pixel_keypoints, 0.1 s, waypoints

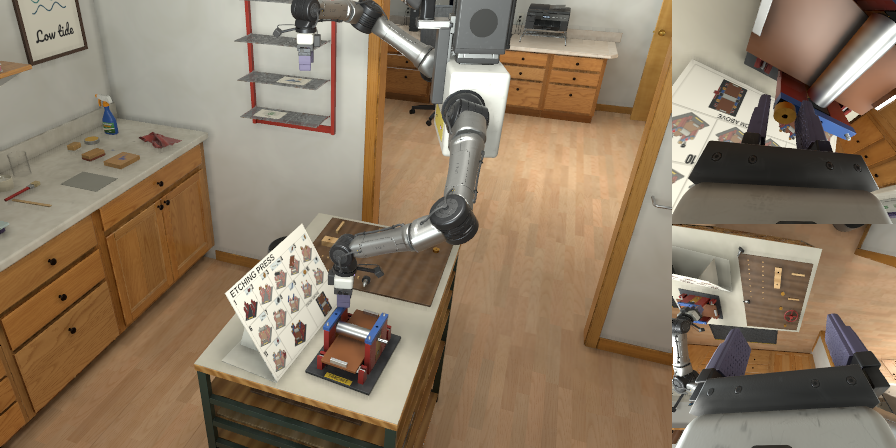R -100 -547 1921, -1 86 50, 5 -50 86, 94. L 24 223 1687, -1 86 51, -11 51 -85, 33. Base. Camera 1195, 1 -86 -50

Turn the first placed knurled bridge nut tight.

R469205500 L508560500506616502508603498 B500500500
